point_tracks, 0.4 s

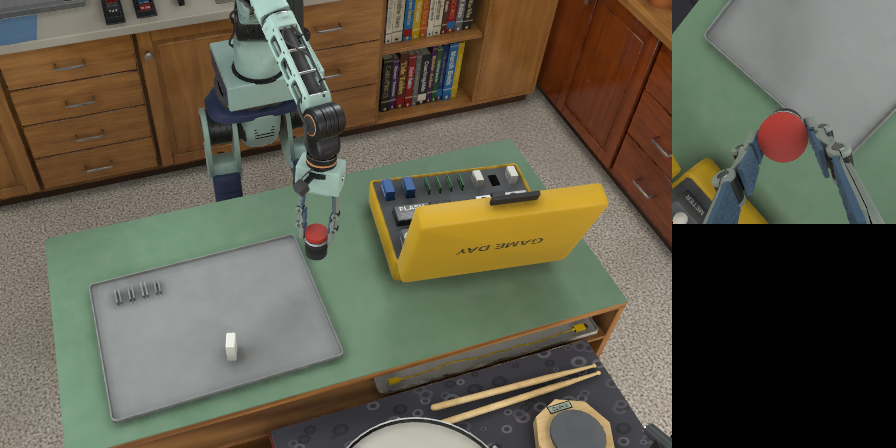R -42 16 1669, -7 78 62, -97 -20 15, 50. Base. Camera 2294, 2 -67 -74
0: (318.8, 186.1, 1.595)
1: (331.2, 233.4, 1.664)
2: (300.7, 227.1, 1.674)
base: (0.000, 0.000, 0.000)

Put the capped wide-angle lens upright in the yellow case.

0: (364.3, 173.1, 1.597)
1: (373.1, 220.5, 1.667)
2: (346.2, 214.7, 1.677)
